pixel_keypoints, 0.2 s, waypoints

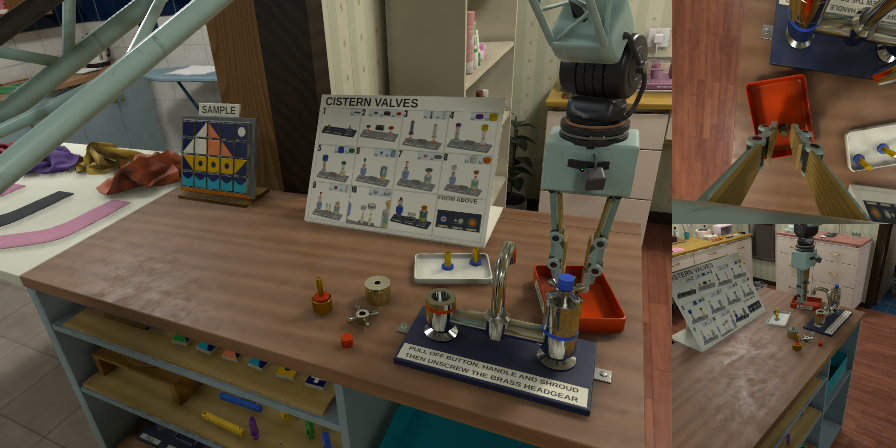R 395 83 834, 10 88 46, -88 -13 45, 26. Camera 1399, -10 -88 -46

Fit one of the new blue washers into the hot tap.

R744468494750568494721562495
